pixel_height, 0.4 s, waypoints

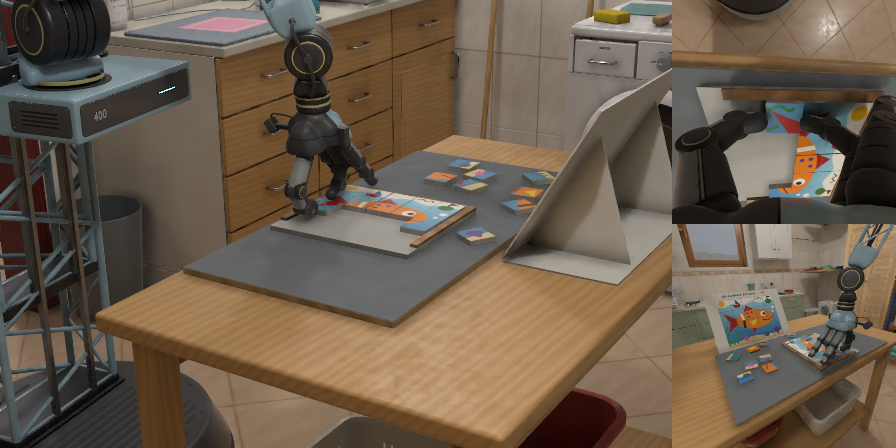R -42 633 1815, 4 100 8, 56 -9 83, 39, tips 0 -32 158, 30 118 163, 0 30 160, -30 118 163. Camera 667, -1 35 94, 100 3 0

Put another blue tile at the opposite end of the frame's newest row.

R321201037500500500501t500499500i500500500m500501500r500500500
